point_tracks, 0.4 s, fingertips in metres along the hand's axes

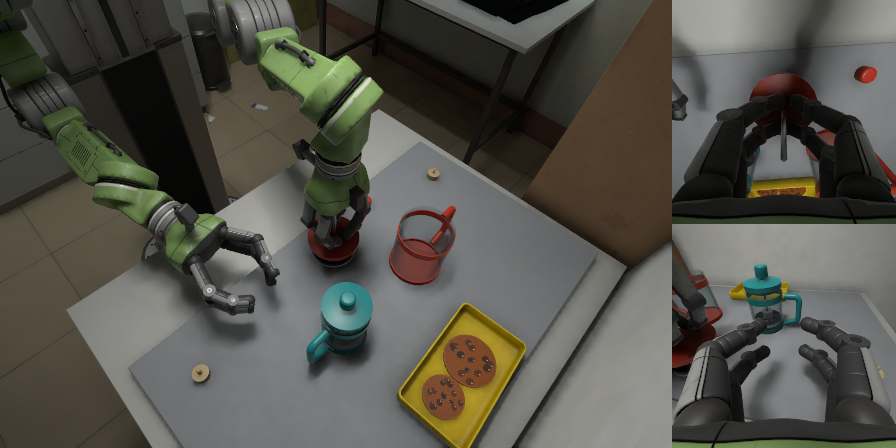R -114 93 563, 81 58 -9, -54 67 -51, 36, tips 18 -26 147, 18 26 147, -18 26 147, -18 -26 147. L -2 10 637, -3 58 81, 76 -51 40, 4, tips 19 13 144, 18 -6 145, -18 -10 144, -18 10 144. Base. Camera 600, 4 -59 -81
0: (192.8, 238.4, 0.574)
1: (269.0, 272.5, 0.577)
2: (244.0, 301.9, 0.549)
3 thumb: (0.018, -0.026, 0.147)
4 index: (0.018, 0.026, 0.147)
5 middle: (-0.018, 0.026, 0.147)
6 ring: (-0.018, -0.026, 0.147)
10: (336.1, 179.6, 0.540)
11: (339.1, 225.1, 0.642)
12: (328.1, 232.6, 0.632)
13 thumb: (0.019, 0.013, 0.144)
14 index: (0.018, -0.006, 0.145)
15 middle: (-0.018, -0.010, 0.144)
16 ring: (-0.018, 0.010, 0.144)
base: (0.000, 0.000, 0.000)

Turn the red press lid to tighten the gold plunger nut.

0: (192.9, 238.5, 0.574)
1: (269.0, 272.6, 0.577)
2: (244.1, 301.9, 0.549)
6 ring: (-0.018, -0.025, 0.147)
10: (336.3, 179.9, 0.540)
11: (333.1, 224.3, 0.643)
12: (333.9, 234.2, 0.631)
13 thumb: (0.018, -0.008, 0.132)
14 index: (0.018, 0.023, 0.124)
15 middle: (-0.018, 0.019, 0.125)
16 ring: (-0.018, -0.019, 0.125)
